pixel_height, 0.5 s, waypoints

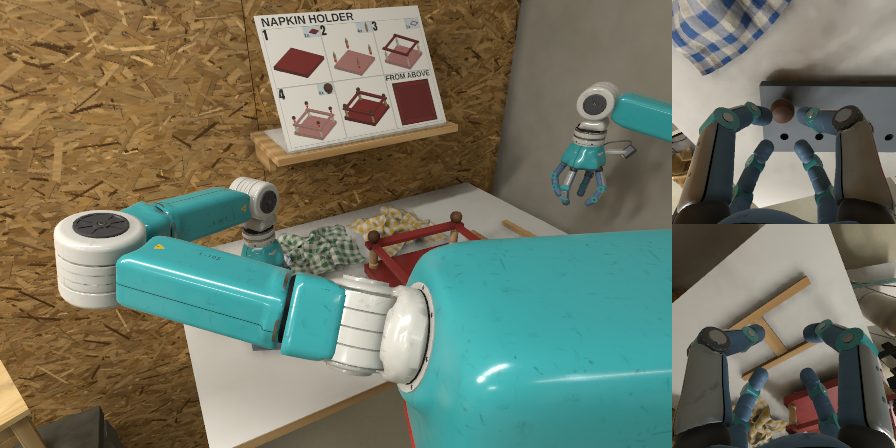R 526 430 866, 0 100 0, -79 0 -61, 51, tips 0 -32 123, 32 0 123, 0 32 123, -32 0 123. L -159 527 669, 0 100 -1, 69 1 72, 35, tips 0 25 122, 23 0 122, 0 -23 122, -23 0 122. Base. Camera 603, -2 49 87, 100 4 0

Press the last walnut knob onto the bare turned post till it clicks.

R573195173500500500499t500500500i500500500m500500500r500500500 L268308038500500500506t500502501i504500502m500496502r496500502 B500500500
